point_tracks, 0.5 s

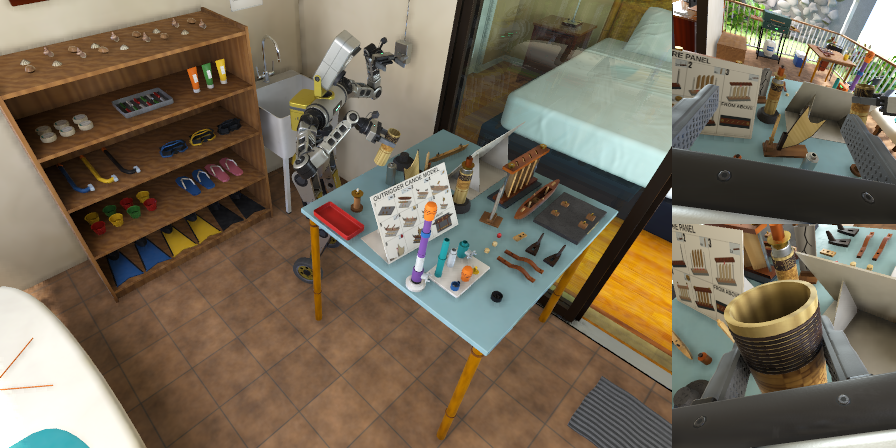R 251 -367 1836, 89 41 19, -15 67 -73, 56. L 293 -799 2117, 51 63 -58, -85 31 -42, 110. Base. Camera 2211, 0 -74 -68
0: (368.1, 127.5, 1.813)
1: (392.4, 135.5, 1.864)
2: (391.4, 144.5, 1.809)
10: (379.0, 56.4, 2.187)
11: (382.2, 67.8, 2.090)
12: (402.6, 63.9, 2.144)
base: (0.000, 0.000, 0.000)

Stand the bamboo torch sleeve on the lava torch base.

0: (375.7, 131.0, 1.885)
1: (397.1, 133.4, 1.949)
2: (400.8, 140.7, 1.902)
10: (379.1, 56.4, 2.187)
11: (382.3, 67.8, 2.090)
12: (402.7, 63.9, 2.144)
